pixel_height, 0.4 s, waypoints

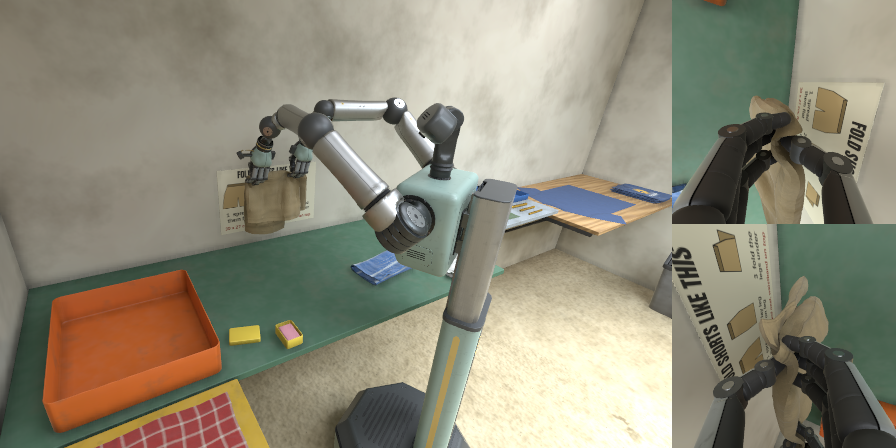R -147 439 1450, -34 90 27, 51 42 -75, 4, tips 0 -7 142, 23 7 145, 0 15 147, -23 8 145. L -292 442 1339, -34 91 26, -51 -40 76, 1, tips 0 4 141, 23 -2 143, 0 -15 148, -23 -3 144. Base. Camera 830, 3 42 91, 100 -7 0

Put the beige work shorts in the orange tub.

R285174392505553505496t500517491i500493497m500485494r500492496 L238174388506552505499t500485492i500504498m500518493r500506498 B500500500
